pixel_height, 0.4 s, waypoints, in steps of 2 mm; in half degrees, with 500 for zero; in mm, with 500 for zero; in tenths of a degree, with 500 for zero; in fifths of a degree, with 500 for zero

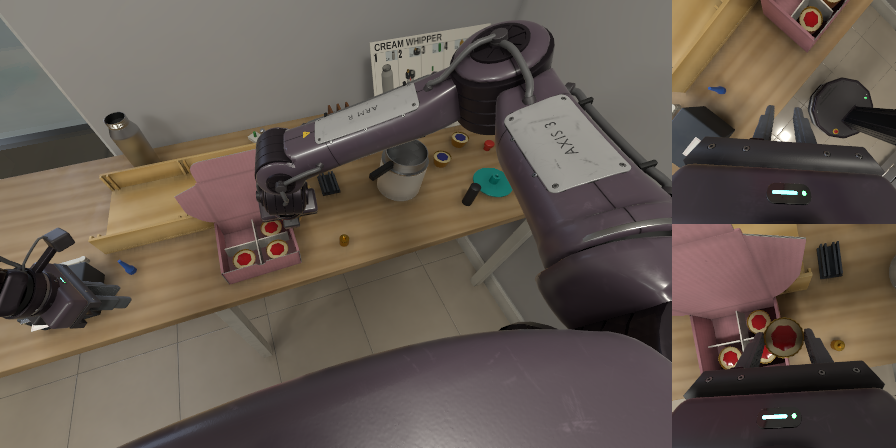R -104 566 410, -10 88 46, 98 0 21, 57. L -405 535 195, 22 93 31, 80 0 -59, 27. Base. Head -18 56. Camera 1567, 0 83 56, 100 0 0

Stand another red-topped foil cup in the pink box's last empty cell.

R233231482500486500499 L115295516500500500500 B500500500
